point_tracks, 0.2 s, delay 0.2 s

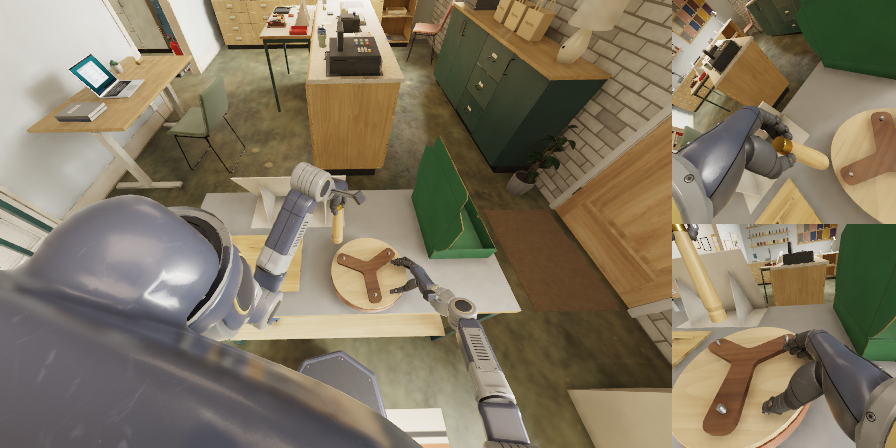R 204 183 784, -67 23 70, 16 -88 44, 89, tips 16 -5 125, 21 98 125, 4 99 125, -12 99 122, -28 99 105. L 5 -50 696, 1 58 82, -37 76 -54, 19, tips 15 -30 124, 24 -64 125, 5 -64 125, -10 -43 56, -22 -42 51. Base. Head 32 54. Camera 827, -1 -58 -82
0: (426.2, 272.9, 0.700)
1: (392.6, 291.2, 0.760)
2: (393.9, 260.5, 0.808)
3: (0.016, -0.005, 0.125)
4: (0.021, 0.098, 0.125)
5: (0.004, 0.099, 0.125)
6: (-0.012, 0.099, 0.122)
7: (-0.028, 0.099, 0.105)
10: (336.4, 178.1, 0.598)
11: (334.2, 211.4, 0.685)
12: (338.7, 202.4, 0.706)
13: (0.015, -0.030, 0.124)
14: (0.024, -0.064, 0.125)
15: (0.005, -0.064, 0.125)
16: (-0.010, -0.043, 0.056)
17: (-0.022, -0.042, 0.051)
base: (0.000, 0.000, 0.000)
head: (0.557, 0.941)

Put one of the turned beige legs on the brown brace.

0: (425.1, 274.4, 0.706)
1: (392.1, 290.4, 0.770)
2: (393.2, 264.1, 0.811)
3: (0.003, 0.004, 0.125)
5: (0.004, 0.098, 0.125)
6: (-0.015, 0.094, 0.123)
10: (372.3, 184.3, 0.586)
11: (367.1, 215.7, 0.677)
12: (367.9, 209.6, 0.690)
13: (0.019, -0.056, 0.114)
14: (0.022, -0.048, 0.120)
15: (0.005, -0.052, 0.120)
17: (-0.021, -0.041, 0.052)
head: (0.556, 0.941)
